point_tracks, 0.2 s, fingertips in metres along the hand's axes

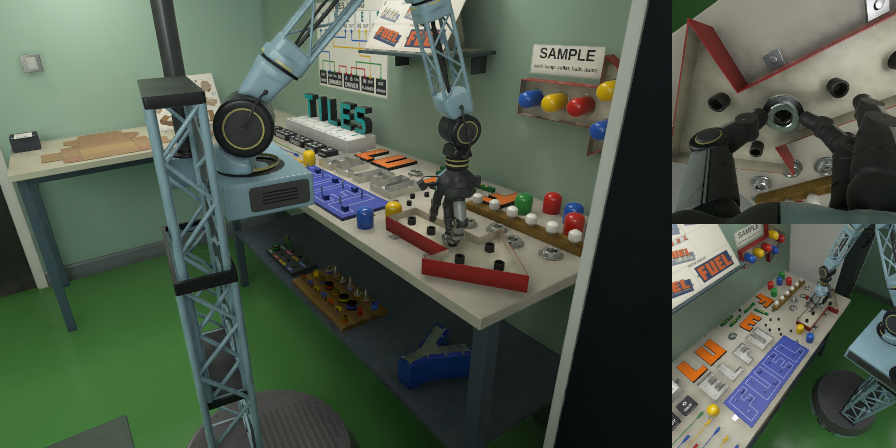R 319 15 1278, 4 91 42, -5 -41 91, 42, tips 0 -34 176, 30 98 176, 0 31 178, -30 98 176. Camera 630, -4 -91 -42
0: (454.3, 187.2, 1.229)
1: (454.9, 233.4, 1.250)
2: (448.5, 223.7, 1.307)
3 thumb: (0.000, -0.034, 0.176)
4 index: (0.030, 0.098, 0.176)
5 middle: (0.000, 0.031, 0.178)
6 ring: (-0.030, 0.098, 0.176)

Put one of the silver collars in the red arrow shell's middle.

0: (454.8, 187.7, 1.228)
1: (454.6, 232.6, 1.257)
2: (449.7, 225.3, 1.300)
3 thumb: (0.000, -0.027, 0.174)
5 middle: (0.000, 0.019, 0.174)
